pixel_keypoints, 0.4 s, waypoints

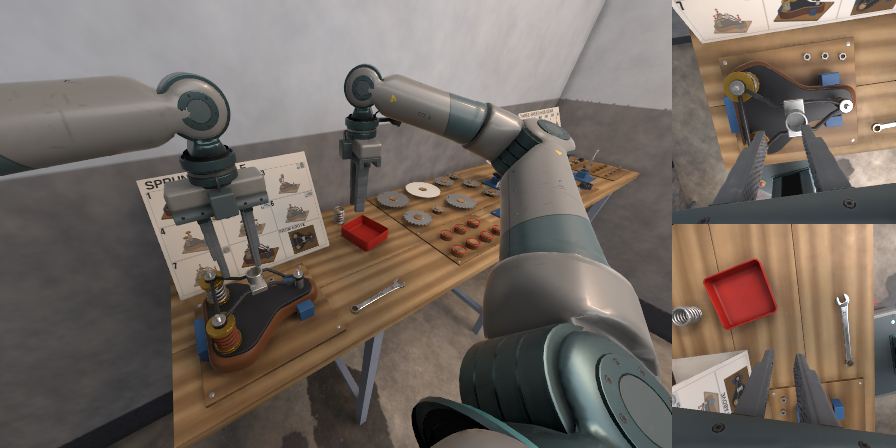R 53 -52 607, 0 82 57, 25 55 -80, 26. L -173 72 436, 0 83 56, 86 -28 42, 44. Base. Head -38 35. Camera 488, 0 -82 -57

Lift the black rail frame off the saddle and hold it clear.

R523399500 L406503608435567591404586597 B500500500 E500500
